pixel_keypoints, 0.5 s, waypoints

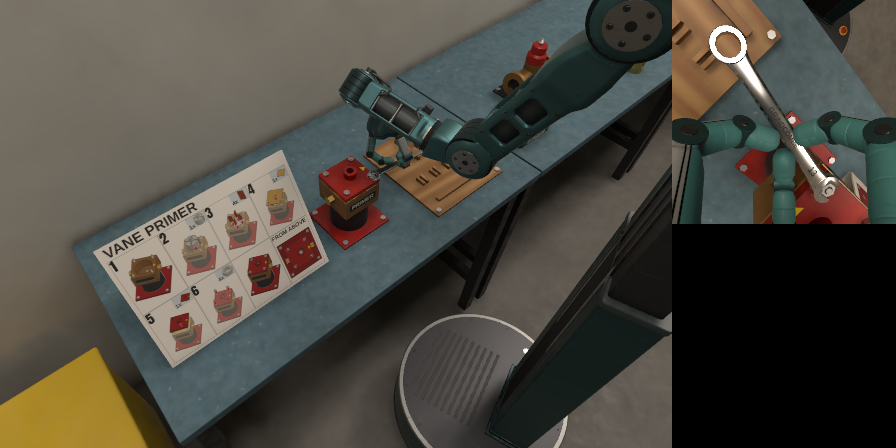R 148 -145 1123, 27 75 60, -55 64 -54, 13, tips 0 -13 135, 15 9 137, -12 7 135. Base. Camera 950, -2 -62 -78

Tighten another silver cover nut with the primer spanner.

R554339503566401500562408507t500501500i495497496m502499499 B500500500
